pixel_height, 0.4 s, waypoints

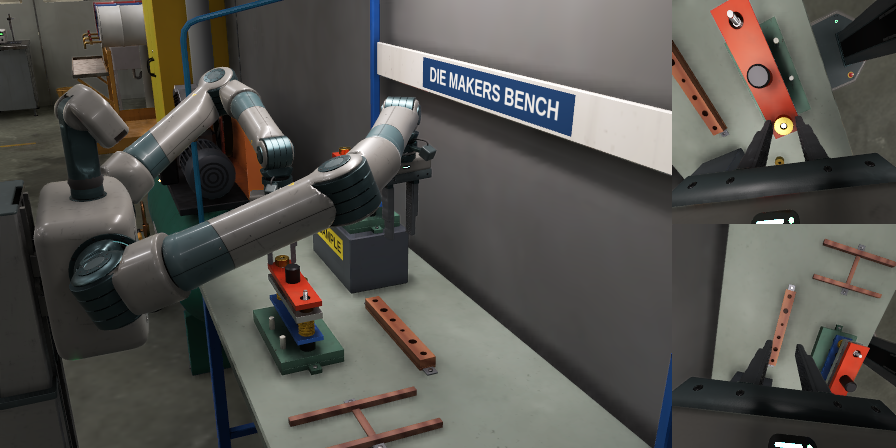R 128 554 1375, 0 100 0, -89 0 -45, 43. L -145 655 1471, 0 100 0, -100 0 -8, 43. Base. Camera 832, -1 36 93, 100 2 0

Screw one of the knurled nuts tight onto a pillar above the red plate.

R399230278500500500500 L281257177500500500457 B500500500
